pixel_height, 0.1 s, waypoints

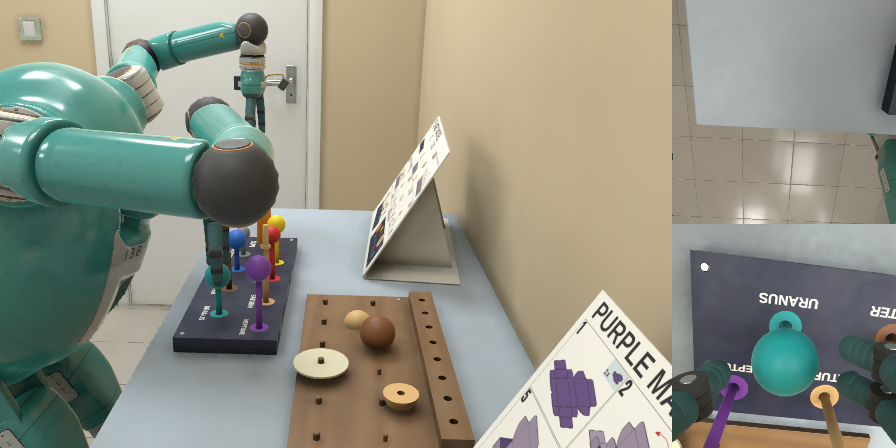R -181 404 968, 1 100 0, -16 0 99, 62, tips 0 -40 145, 12 39 147, -12 39 146. L -186 292 1503, 0 100 0, -1 0 -100, 126, tips 0 75 145, 12 -74 147, -12 -74 147. Base. Camera 508, 1 32 95, 100 -3 0

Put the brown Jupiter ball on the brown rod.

R217247135500500500501i500500500m500500500 L253133216 B500501500
